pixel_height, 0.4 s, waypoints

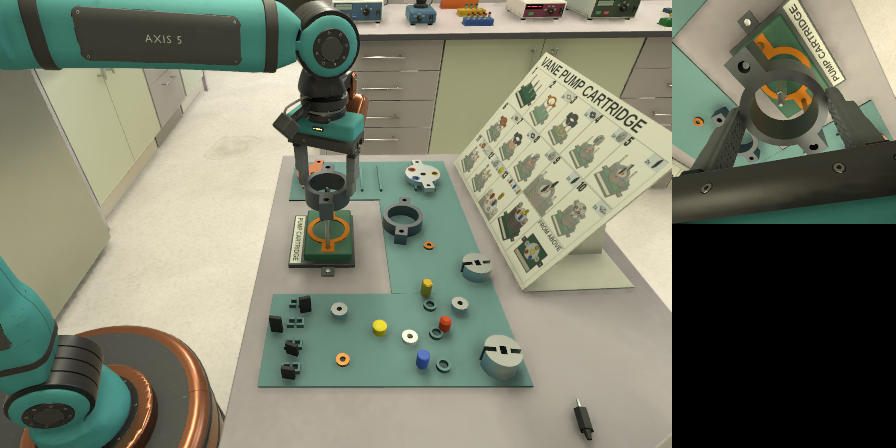R -20 366 568, 0 100 0, -91 0 41, 77. Camera 496, -1 63 78, 100 1 0

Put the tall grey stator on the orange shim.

R327211066500500500490
